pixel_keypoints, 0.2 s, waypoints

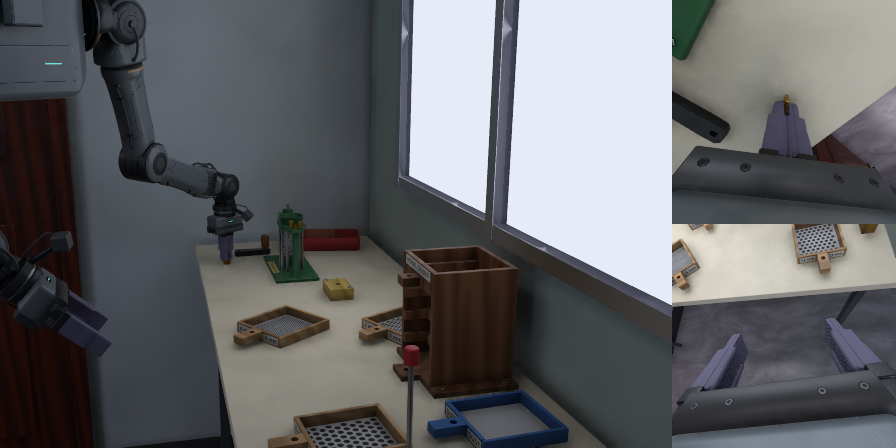R -363 165 1111, 69 60 40, 34 21 -91, 94. L -321 92 2133, 0 97 23, -71 16 -69, 4. Base. Camera 1408, 0 -97 -23

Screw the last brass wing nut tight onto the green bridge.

R196594500 L389480498389540500392538497
